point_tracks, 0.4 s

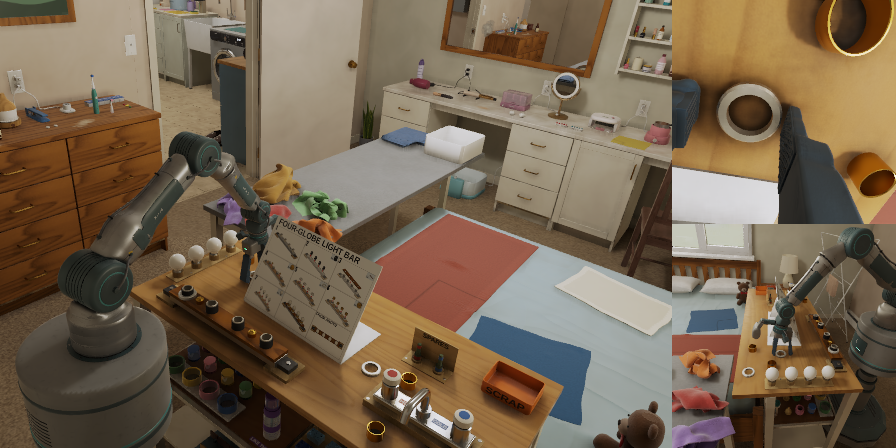R -263 162 1909, 0 84 55, 62 -43 65, 70. Base. Camera 1863, 7 -88 -46
0: (257.8, 241.1, 1.843)
1: (251.3, 275.3, 1.880)
2: (269.6, 262.8, 1.938)
base: (0.000, 0.000, 0.000)

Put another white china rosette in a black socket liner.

0: (257.7, 242.0, 1.844)
1: (253.5, 274.5, 1.887)
2: (267.3, 265.0, 1.932)
